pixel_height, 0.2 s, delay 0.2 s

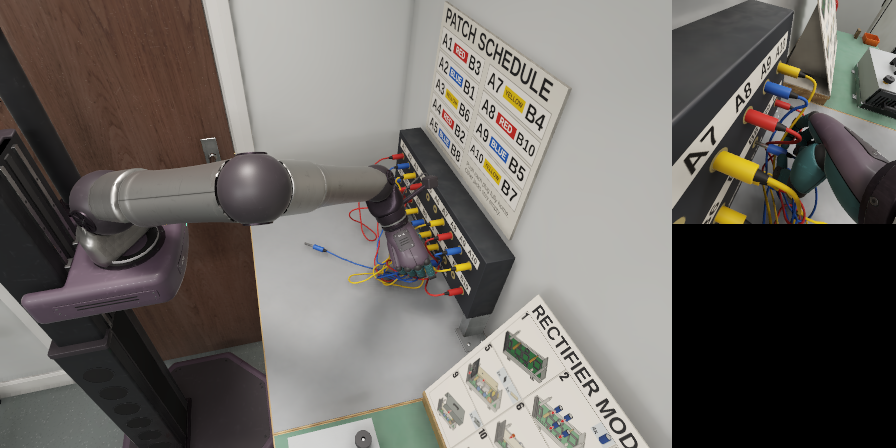R 193 721 616, 39 89 23, 22 15 -96, 1, tips 19 34 107, 20 57 108, 7 44 69, -10 40 61, -21 40 56. Base. Camera 836, -1 69 73, 100 1 0

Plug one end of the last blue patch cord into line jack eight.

R402262122500500500499t500510495i500490494m500500495r500500497l500501497
